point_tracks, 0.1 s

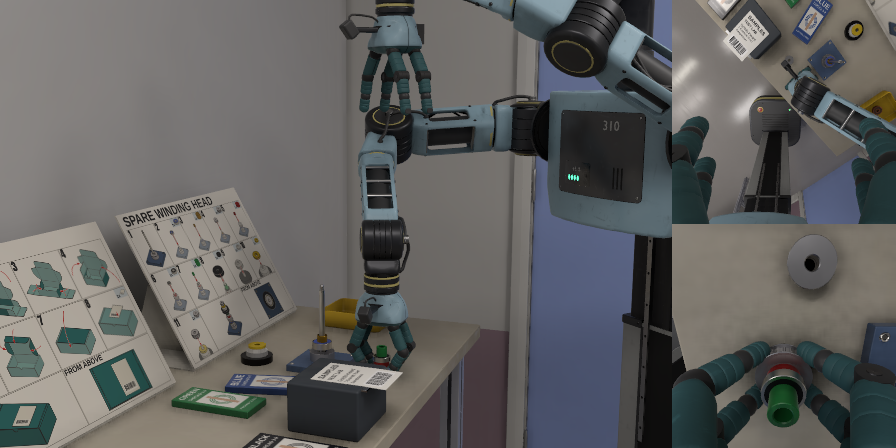R 77 243 1449, 1 99 17, -93 -6 37, 19, tips 19 -18 131, 19 18 131, -19 18 131, -19 -18 131. L 91 -185 1320, 1 99 17, -43 -15 89, 112, tips 19 66 131, 19 -66 131, -19 -66 131, -19 66 131. Base. Camera 498, -1 -99 -17
0: (380.5, 297.6, 1.428)
1: (391.4, 367.7, 1.441)
2: (369.4, 364.9, 1.456)
3: (0.019, -0.018, 0.131)
4: (0.019, 0.018, 0.131)
5: (-0.019, 0.018, 0.131)
6: (-0.019, -0.018, 0.131)
10: (393.9, 24.3, 1.301)
11: (373.4, 102.9, 1.379)
12: (415.6, 104.7, 1.262)
13: (0.019, 0.066, 0.131)
14: (0.019, -0.066, 0.131)
15: (-0.019, -0.066, 0.131)
16: (-0.019, 0.066, 0.131)
base: (0.000, 0.000, 0.000)

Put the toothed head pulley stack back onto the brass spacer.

0: (380.3, 294.5, 1.428)
1: (385.6, 364.0, 1.444)
2: (374.5, 362.6, 1.452)
3: (0.019, -0.010, 0.128)
4: (0.019, 0.006, 0.127)
5: (-0.019, 0.006, 0.126)
6: (-0.019, -0.005, 0.126)
10: (393.9, 24.2, 1.301)
11: (373.4, 102.8, 1.379)
12: (415.6, 104.7, 1.262)
